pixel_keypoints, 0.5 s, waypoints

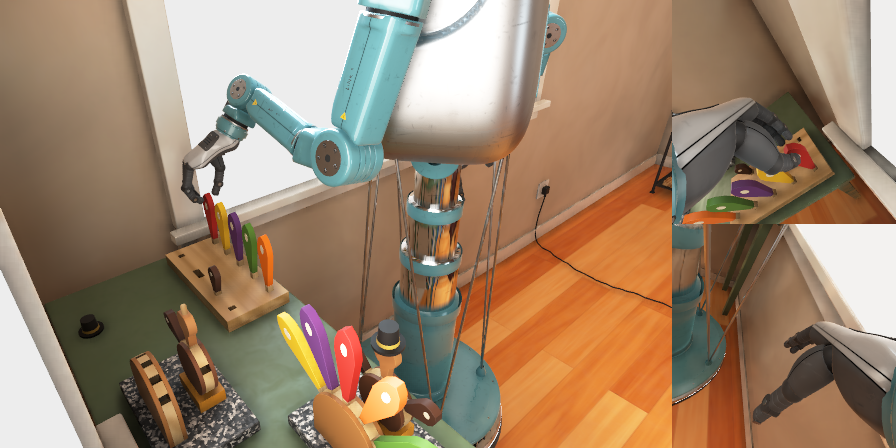R 312 -76 1397, 2 86 50, -100 -1 5, 96, tips 15 -12 123, 21 106 124, 4 106 125. L -272 -66 995, -7 81 59, 77 -33 54, 24, tips 15 -27 124, 21 -66 126, 4 -66 125. Base. Camera 1336, -2 -86 -50

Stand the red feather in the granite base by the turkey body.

R608404500 L367391512378464507366469516t500493500i500511500m500509500
